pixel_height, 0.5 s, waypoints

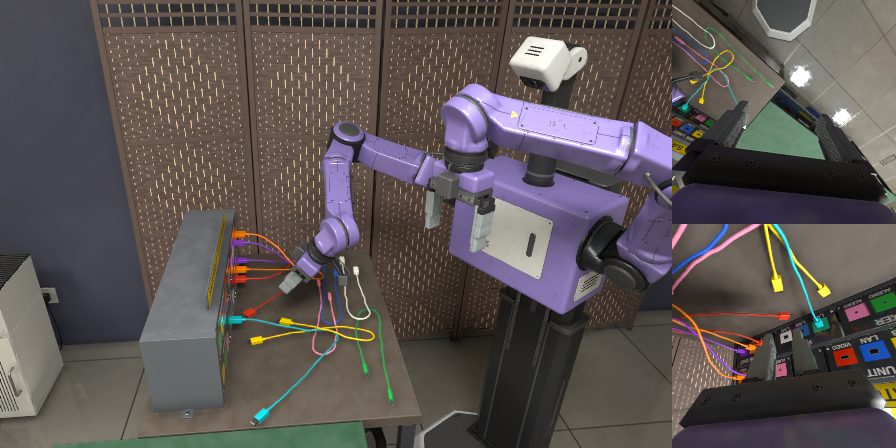R -106 693 1027, -59 79 19, -30 1 -95, 26. L 215 412 777, 0 100 0, 59 0 -81, 94. Camera 821, 1 46 89, 100 -1 0

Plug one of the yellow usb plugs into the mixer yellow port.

R288317020498501497500 L453230409500500500500
